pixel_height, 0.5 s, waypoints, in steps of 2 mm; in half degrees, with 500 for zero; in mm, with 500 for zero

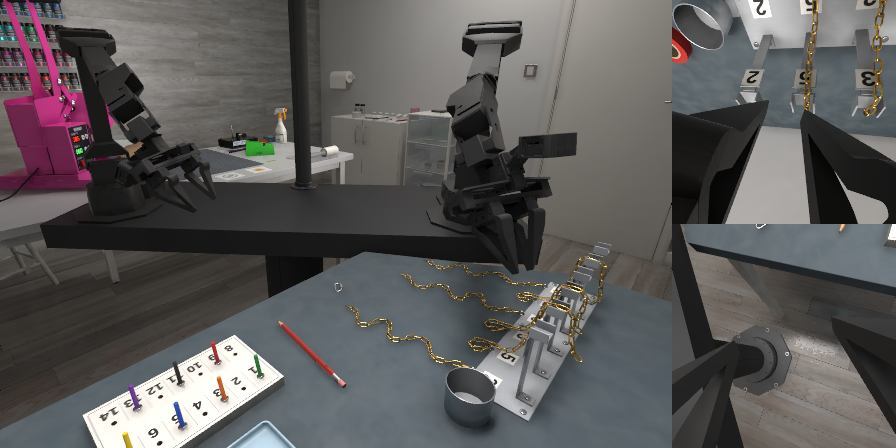R -254 219 662, 57 82 -11, -23 2 -97, 66. L 237 225 426, 23 80 -55, 92 1 40, 24. Camera 1180, 0 37 93, 100 0 0

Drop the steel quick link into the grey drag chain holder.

R199200481500500500500 L425253461499518500503
